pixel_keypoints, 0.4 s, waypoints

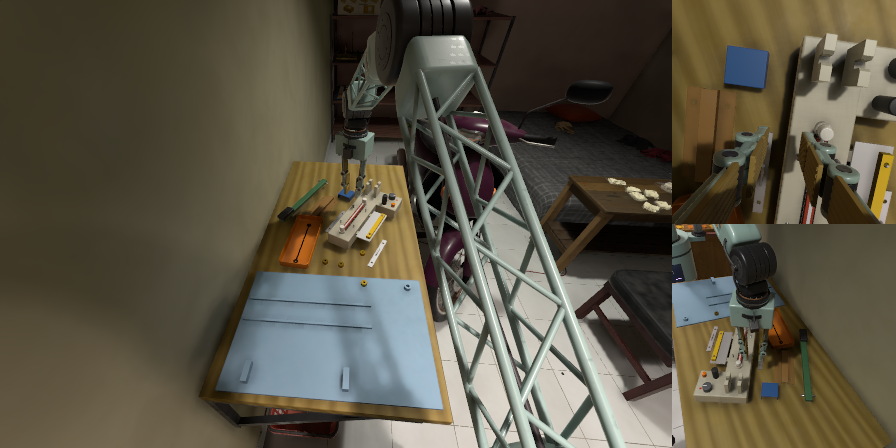R 67 -143 1102, 0 74 68, 87 33 -36, 38. Camera 760, 0 -74 -68

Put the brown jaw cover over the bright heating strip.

R484421557480453553491459554
